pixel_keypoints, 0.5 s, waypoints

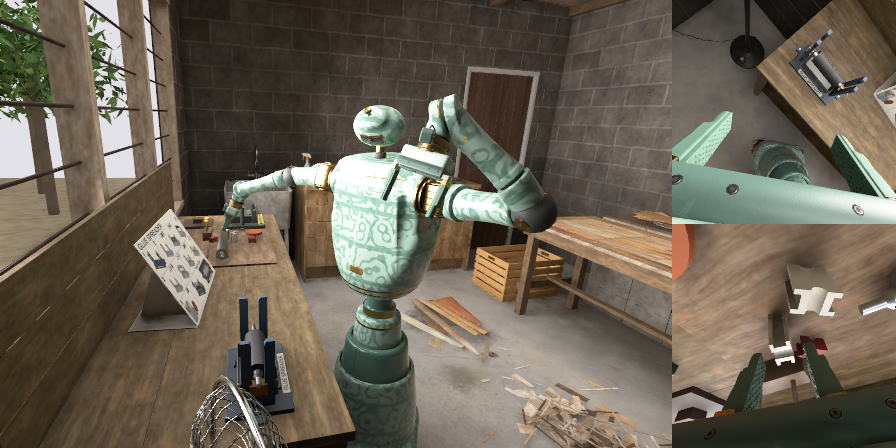R -550 17 1863, -45 86 23, 5 28 -96, 43. L 156 -45 823, -41 91 5, -73 -36 58, 110. Base. Camera 616, 4 -96 -27

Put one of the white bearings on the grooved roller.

R398477502390506503387511503 L593393499546454500595483500 B500500500
